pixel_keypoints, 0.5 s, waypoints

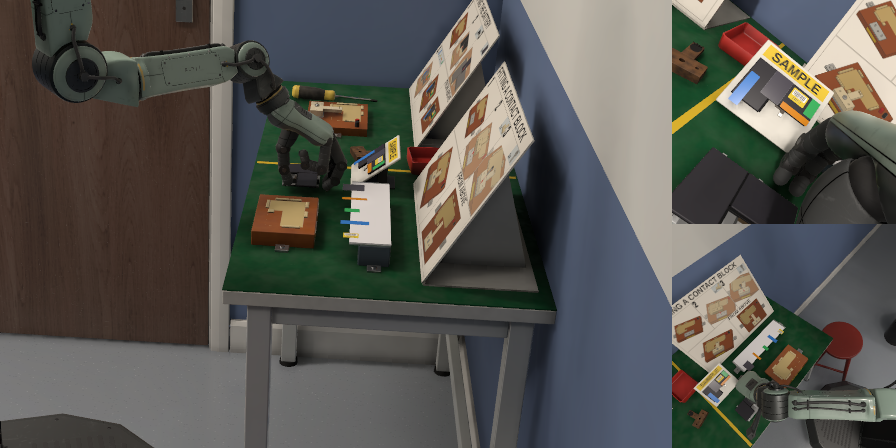R -54 -88 2159, -5 91 42, 100 6 -1, 56, tips 19 18 149, 30 94 150, 8 94 150, -13 48 79. Base. Camera 861, 5 -91 -42

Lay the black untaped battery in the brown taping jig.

R474343500455429500487431500t500508500i501490500m500490500r500500501
